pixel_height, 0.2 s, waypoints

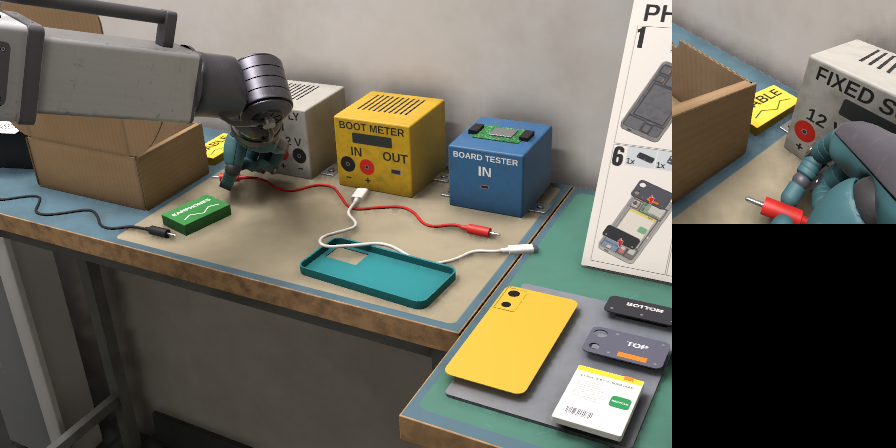R -187 496 1099, -41 91 8, 21 0 98, 0, tips 18 37 104, 19 59 104, 7 32 72, -8 29 66, -16 31 58. Base. Camera 505, -4 46 89, 100 8 0

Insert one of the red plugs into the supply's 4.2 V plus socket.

R231181014500501500501t500504498i501496498m500501501r500501499l501500501
